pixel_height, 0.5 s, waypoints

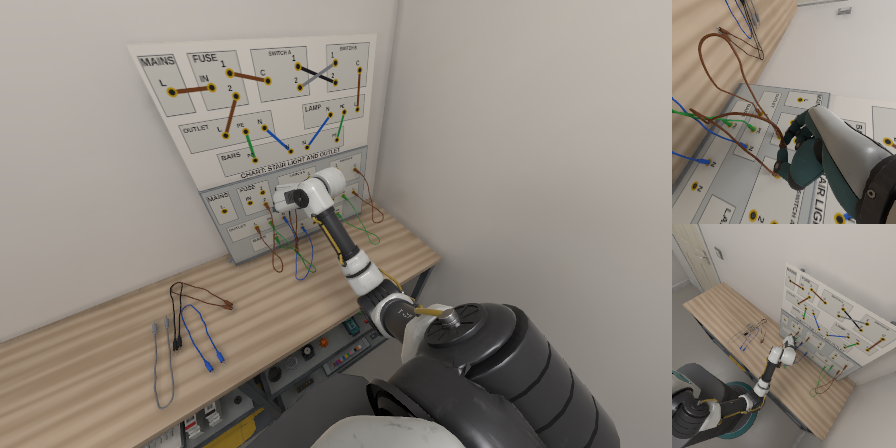R -152 450 567, -18 67 72, -96 5 -29, 1, tips 18 35 107, 18 57 108, 6 45 63, -10 43 56, -22 42 51. Base. Head -39 43. Camera 750, 0 68 73, 100 0 0

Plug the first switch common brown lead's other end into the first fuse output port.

R265198297503467507499t503520488i504483489m500500500r500500500l501499501 B500500500
